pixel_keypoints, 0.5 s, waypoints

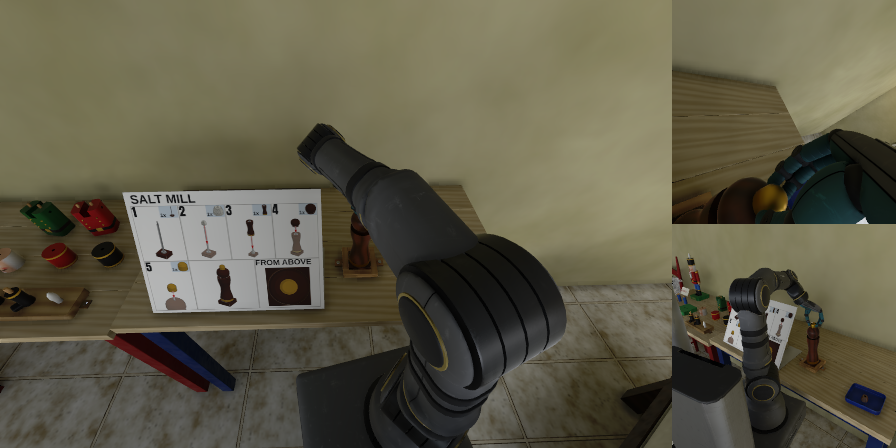R 63 -35 609, -1 68 73, 87 -36 34, 18, tips 13 23 104, 20 54 105, 5 53 105. Base. Camera 1446, 0 -67 -74

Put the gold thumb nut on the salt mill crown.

R532407500522473516533475488t500502500i500499500m500499500 B500500500
